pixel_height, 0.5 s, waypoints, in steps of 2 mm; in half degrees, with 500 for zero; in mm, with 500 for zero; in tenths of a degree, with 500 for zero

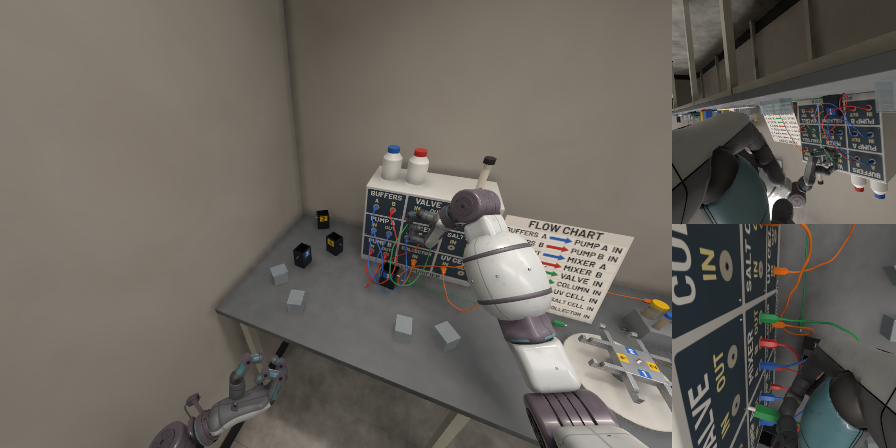R 234 474 670, -61 24 76, 13 97 -20, 0, tips 25 47 133, 28 64 136, 9 54 88. L -161 601 302, 38 -71 59, -86 -51 -7, 7, tips 24 -39 133, 26 -77 135, 9 -54 93. Base. Camera 1537, 0 58 82, 100 0 0

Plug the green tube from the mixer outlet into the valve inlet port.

R405223531500500500500t500504498i501496497m500500500 L268354468500500500501t500501500i500500500m500500500 B500500500
